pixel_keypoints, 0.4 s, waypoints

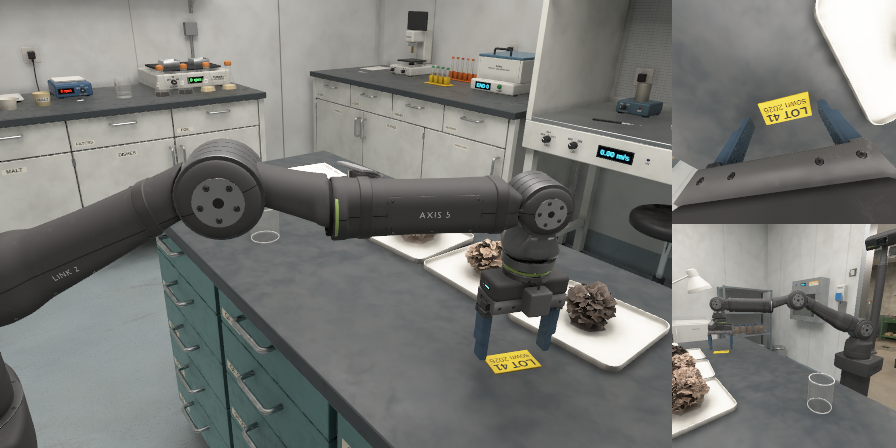R 259 178 768, -1 92 40, 97 -8 21, 91. Camera 500, 0 -92 -40

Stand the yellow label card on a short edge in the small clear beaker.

R686581505640694505708678505
